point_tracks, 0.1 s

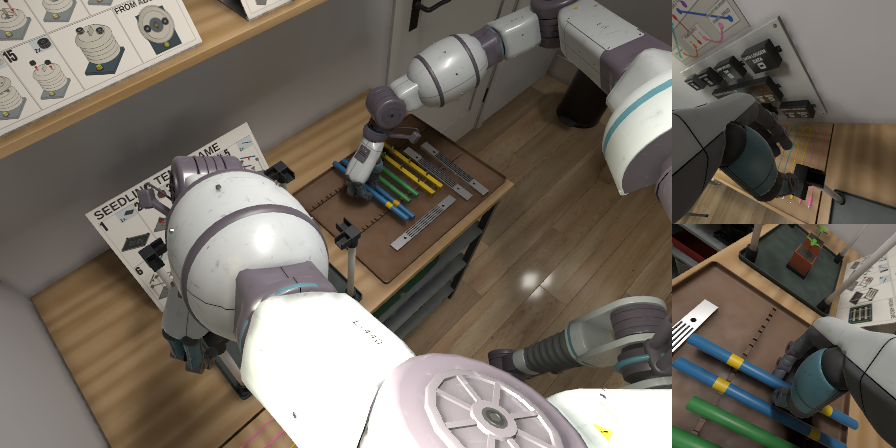R 92 -102 1229, 18 43 88, -72 67 -18, 9, tips 22 43 153, 35 72 155, 11 73 154. L -201 171 677, 2 58 82, 15 -81 57, 36, tips 21 -30 154, 34 -86 155, 9 -86 154. Base. Camera 1003, -1 -57 -82
0: (362.1, 164.0, 1.123)
1: (371.1, 184.0, 1.232)
2: (363.8, 190.7, 1.227)
3: (0.022, 0.043, 0.153)
4: (0.035, 0.072, 0.155)
5: (0.011, 0.073, 0.154)
10: (183.8, 299.1, 0.579)
11: (212.5, 315.6, 0.693)
12: (201.2, 349.6, 0.661)
13: (0.021, -0.030, 0.154)
14: (0.034, -0.086, 0.155)
15: (0.009, -0.086, 0.154)
base: (0.000, 0.000, 0.000)

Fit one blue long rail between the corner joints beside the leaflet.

0: (362.8, 155.1, 1.089)
1: (370.9, 177.7, 1.197)
2: (365.7, 182.3, 1.193)
3: (0.026, 0.079, 0.137)
4: (0.031, 0.053, 0.147)
5: (0.008, 0.056, 0.146)
10: (184.0, 305.2, 0.566)
11: (215.4, 321.6, 0.679)
12: (199.0, 355.3, 0.649)
13: (0.021, -0.029, 0.154)
14: (0.034, -0.087, 0.155)
15: (0.008, -0.086, 0.154)
